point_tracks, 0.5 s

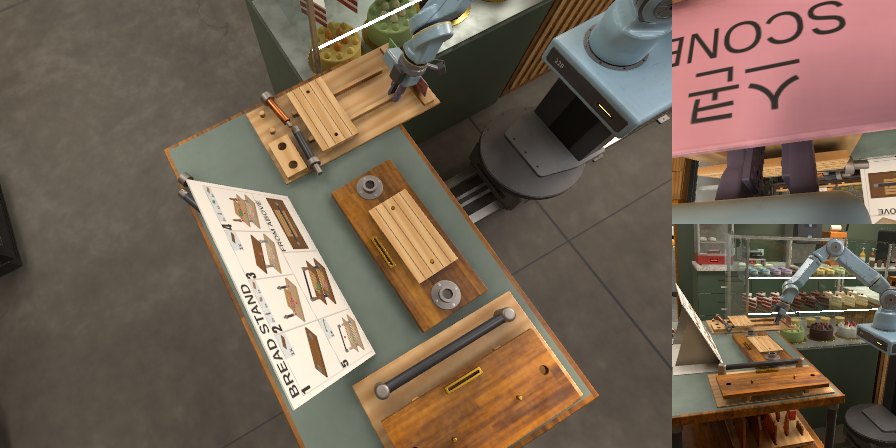R 156 -336 979, -26 47 85, 49 82 -30, 12. Base. Camera 853, -5 -32 -95
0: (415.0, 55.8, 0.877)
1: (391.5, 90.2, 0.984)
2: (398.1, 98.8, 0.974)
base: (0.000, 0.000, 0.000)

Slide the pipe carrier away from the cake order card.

0: (415.2, 55.7, 0.877)
1: (390.4, 88.3, 0.986)
2: (399.6, 100.5, 0.972)
